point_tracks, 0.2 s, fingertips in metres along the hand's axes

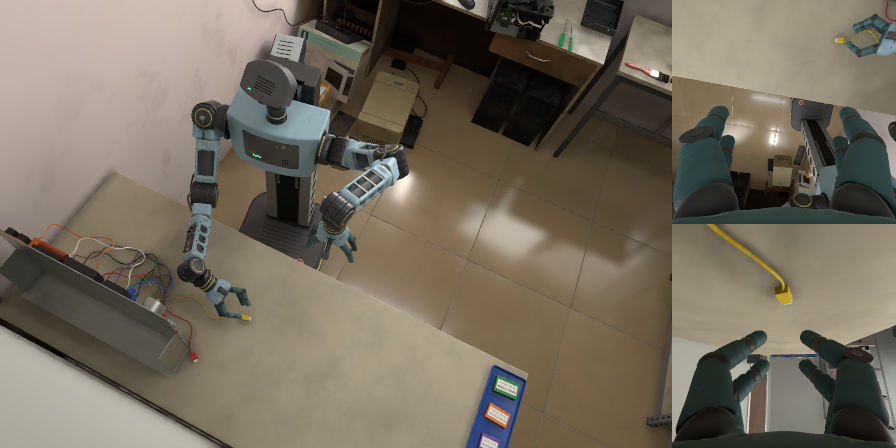R -325 288 1673, 62 65 45, 48 -76 43, 34, tips 18 -25 131, 19 25 131, -19 25 131, -19 -25 131. L -15 65 1398, -9 45 89, -96 -28 5, 112, tips 19 66 131, 19 -66 131, -19 -66 131, -19 66 131. Base. Camera 1730, 8 -46 -89
0: (213.3, 287.2, 1.620)
1: (234.5, 314.8, 1.661)
2: (243.5, 301.5, 1.685)
3 thumb: (0.018, -0.025, 0.131)
4 index: (0.019, 0.025, 0.131)
5 middle: (-0.019, 0.025, 0.131)
6 ring: (-0.019, -0.025, 0.131)
10: (333.0, 226.9, 1.292)
11: (307.3, 239.3, 1.401)
12: (351.9, 252.6, 1.395)
13 thumb: (0.019, 0.066, 0.131)
14 index: (0.019, -0.066, 0.131)
15 middle: (-0.019, -0.066, 0.131)
16 ring: (-0.019, 0.066, 0.131)
base: (0.000, 0.000, 0.000)

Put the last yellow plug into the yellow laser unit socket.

0: (215.3, 293.3, 1.654)
1: (238.0, 319.6, 1.691)
2: (246.1, 306.1, 1.716)
5 middle: (-0.019, 0.025, 0.130)
10: (333.0, 226.9, 1.292)
11: (307.3, 239.3, 1.401)
12: (351.9, 252.5, 1.395)
